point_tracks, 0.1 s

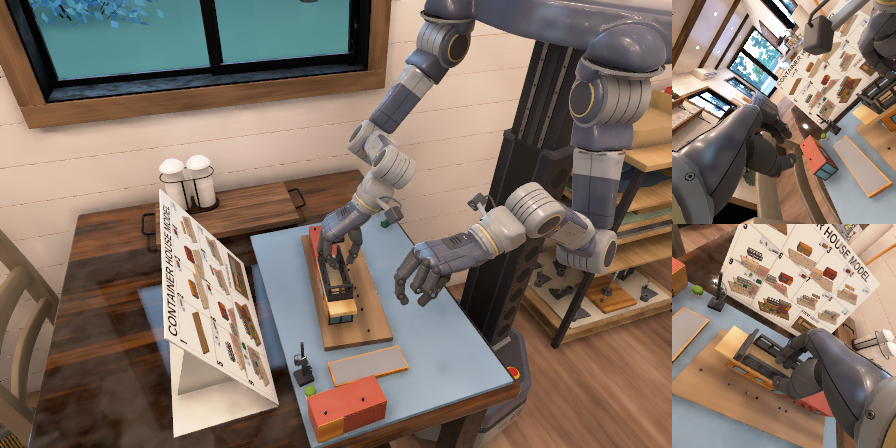R 13 79 959, 4 79 61, -98 15 -12, 18, tips 15 30 125, 24 63 126, 6 63 126, -10 40 61, -22 41 55. L 131 122 740, -37 86 34, 91 25 34, 23, tips 15 -28 124, 24 -65 126, 6 -65 126, -10 -41 66, -21 -39 59. Base. Camera 787, 1 -80 -61
0: (338.9, 215.2, 0.885)
1: (349.5, 257.8, 0.961)
2: (332.3, 260.6, 0.956)
3: (0.015, 0.030, 0.125)
4: (0.024, 0.063, 0.126)
5: (0.006, 0.063, 0.126)
6: (-0.010, 0.040, 0.061)
7: (-0.022, 0.041, 0.055)
10: (445.1, 234.3, 0.699)
11: (423.3, 297.7, 0.747)
12: (401.9, 292.8, 0.733)
13: (0.015, -0.028, 0.124)
14: (0.024, -0.065, 0.126)
15: (0.006, -0.065, 0.126)
16: (-0.010, -0.041, 0.066)
17: (-0.021, -0.039, 0.059)
base: (0.000, 0.000, 0.000)

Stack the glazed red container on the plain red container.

0: (338.9, 213.4, 0.883)
1: (349.5, 256.3, 0.959)
2: (332.3, 259.1, 0.954)
4: (0.024, 0.064, 0.126)
5: (0.006, 0.064, 0.126)
6: (-0.010, 0.039, 0.064)
7: (-0.022, 0.041, 0.056)
10: (445.1, 234.2, 0.699)
11: (425.6, 298.2, 0.749)
12: (399.5, 292.1, 0.731)
13: (0.015, -0.020, 0.124)
14: (0.024, -0.073, 0.126)
15: (0.006, -0.073, 0.126)
16: (-0.010, -0.041, 0.065)
